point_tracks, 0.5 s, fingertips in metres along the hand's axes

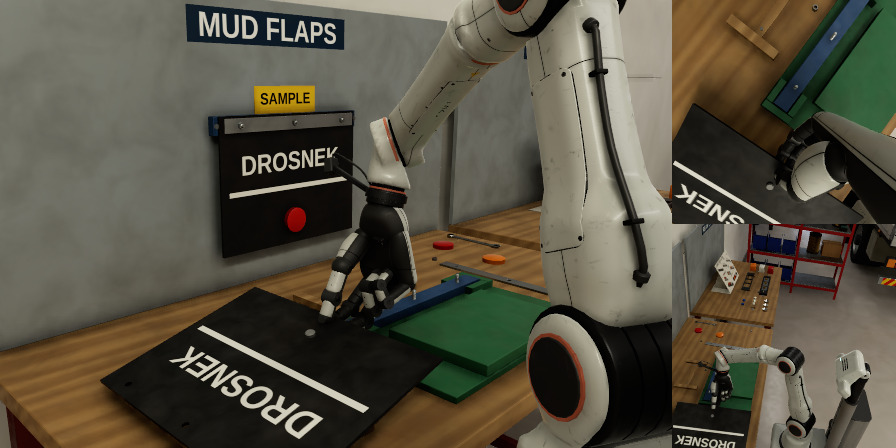R -9 144 950, -57 72 -40, 42 67 61, 0, tips 22 59 173, 32 81 176, 8 81 176, -14 61 79, -31 59 72. Base. Camera 460, 1 -97 -23
0: (371.4, 258.7, 0.998)
1: (326.3, 312.5, 0.944)
2: (331.9, 320.1, 0.956)
3 thumb: (0.022, 0.059, 0.173)
4 index: (0.032, 0.081, 0.176)
5 middle: (0.008, 0.081, 0.176)
6 ring: (-0.014, 0.061, 0.079)
7 little: (-0.031, 0.059, 0.072)
base: (0.000, 0.000, 0.000)

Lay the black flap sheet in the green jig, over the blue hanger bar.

0: (393.5, 245.2, 1.032)
1: (348.4, 290.3, 0.971)
2: (352.7, 298.9, 0.982)
3 thumb: (0.024, 0.079, 0.165)
4 index: (0.031, 0.071, 0.173)
5 middle: (0.007, 0.068, 0.171)
7 little: (-0.030, 0.059, 0.072)
